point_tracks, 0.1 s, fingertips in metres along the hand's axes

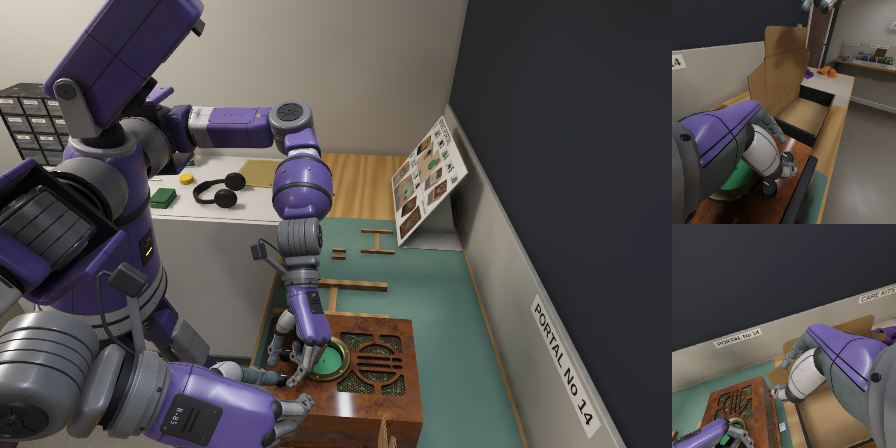R -54 178 415, 38 23 90, 83 34 -44, 17, tips 15 24 125, 15 69 126, 6 44 74, -10 40 66. L -87 239 640, -44 89 14, -68 -43 59, 21, tips 15 -22 124, 15 -72 126, 6 -44 74, -10 -41 66. Base. Camera 1641, 2 -81 -58
0: (209.5, 412.2, 0.308)
1: (271.0, 380.5, 0.423)
2: (298.2, 399.1, 0.407)
3 thumb: (0.015, 0.024, 0.125)
4 index: (0.015, 0.069, 0.126)
5 middle: (0.006, 0.044, 0.074)
6 ring: (-0.010, 0.040, 0.066)
10: (314.0, 306.3, 0.623)
11: (274.6, 360.7, 0.652)
12: (289.7, 377.2, 0.628)
13 thumb: (0.015, -0.022, 0.124)
14 index: (0.015, -0.072, 0.126)
15 middle: (0.006, -0.044, 0.074)
16 ring: (-0.010, -0.041, 0.066)
base: (0.000, 0.000, 0.000)

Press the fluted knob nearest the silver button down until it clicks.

0: (209.0, 412.2, 0.307)
1: (270.6, 380.5, 0.423)
2: (297.9, 399.1, 0.407)
10: (326.9, 294.5, 0.600)
11: (281.7, 344.6, 0.640)
12: (300.7, 369.2, 0.604)
13 thumb: (0.015, -0.011, 0.124)
14 index: (0.014, -0.082, 0.125)
16 ring: (-0.010, -0.041, 0.065)
